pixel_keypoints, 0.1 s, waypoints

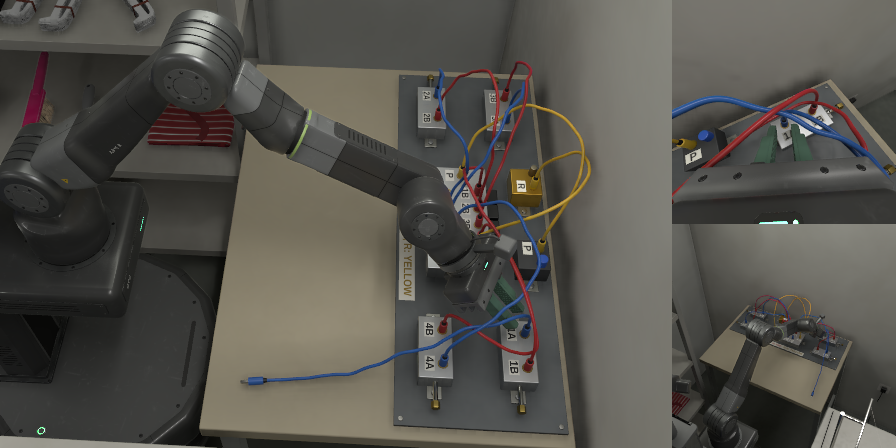R 262 134 1211, 62 66 42, -43 73 -53, 20. Base. Camera 1948, 0 -57 -82

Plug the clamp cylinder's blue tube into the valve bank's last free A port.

R563489480596553502588585501 B500501500
